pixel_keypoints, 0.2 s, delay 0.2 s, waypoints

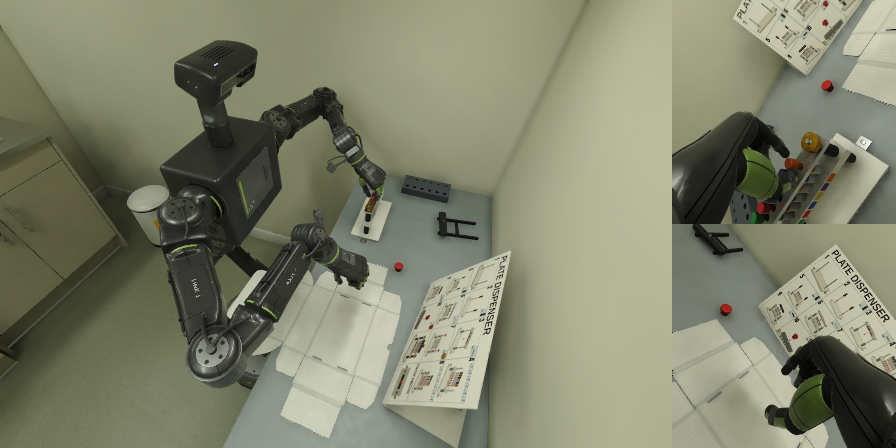R 41 155 859, -1 69 72, 100 0 2, 28, tips 15 17 124, 15 76 125, 6 43 74, -10 40 66, -21 39 59. L 131 -100 1120, 16 59 79, -77 -44 47, 8, tips 16 -32 124, 16 -64 125, 7 -45 63, -10 -43 56, -22 -42 51. Base. Camera 897, 1 -70 -72

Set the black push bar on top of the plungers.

R516542501504583500524583501t500499500i501500500m500500499r500501499l501500498 L546414486542448490551454485t500505500i499497500m499502509r501504505l500502504 B500500500
